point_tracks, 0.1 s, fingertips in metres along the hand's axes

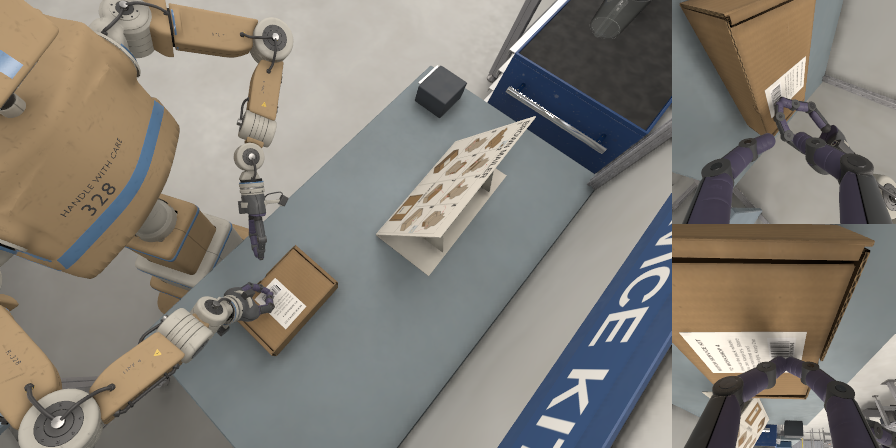R -175 179 957, 35 -3 94, -73 -64 25, 0, tips 0 -4 146, 0 7 147. L -194 72 934, 7 98 16, 44 12 -89, 18, tips 0 18 146, 0 -17 147. Base. Camera 1049, -1 -36 -93
0: (238.8, 304.2, 0.844)
1: (269.2, 295.7, 0.954)
2: (263.9, 290.3, 0.959)
3 thumb: (0.000, -0.004, 0.146)
4 index: (0.000, 0.007, 0.147)
10: (252.7, 204.0, 0.915)
11: (259.6, 253.0, 0.917)
12: (255.8, 250.2, 0.951)
13 thumb: (0.000, 0.018, 0.146)
14 index: (0.000, -0.017, 0.147)
base: (0.000, 0.000, 0.000)

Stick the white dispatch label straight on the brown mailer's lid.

0: (236.4, 306.6, 0.817)
1: (268.0, 297.5, 0.927)
2: (262.5, 292.0, 0.932)
3 thumb: (0.000, 0.003, 0.142)
4 index: (0.000, -0.007, 0.140)
10: (252.8, 204.0, 0.914)
11: (259.6, 253.1, 0.917)
12: (255.8, 250.3, 0.951)
